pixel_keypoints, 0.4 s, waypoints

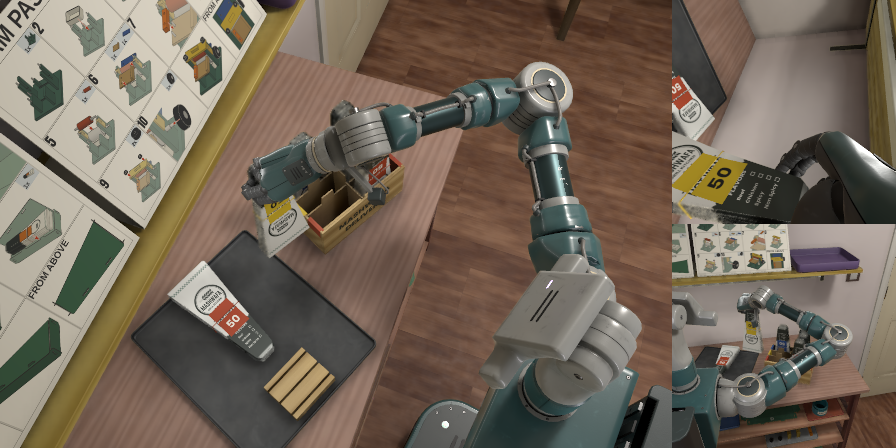R -119 -80 1114, -47 -14 87, -73 62 -29, 45, tips 16 15 124, 24 76 126, 6 74 125, -10 43 56, -22 42 51. Base. Camera 1317, -4 -45 -89

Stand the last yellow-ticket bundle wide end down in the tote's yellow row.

R499382523479365519457391523t499514498i500495499m500493498r500500500l500500500 B499500500
